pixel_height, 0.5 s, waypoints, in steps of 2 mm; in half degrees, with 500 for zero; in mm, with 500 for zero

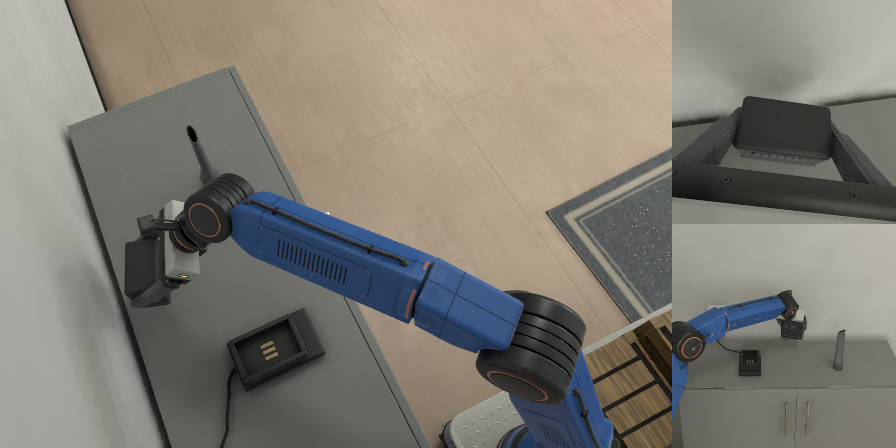R -378 970 375, -68 72 -11, -15 1 99, 104. Camera 1891, -2 90 44, 100 2 0

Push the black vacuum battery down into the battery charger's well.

R178293467500566499490
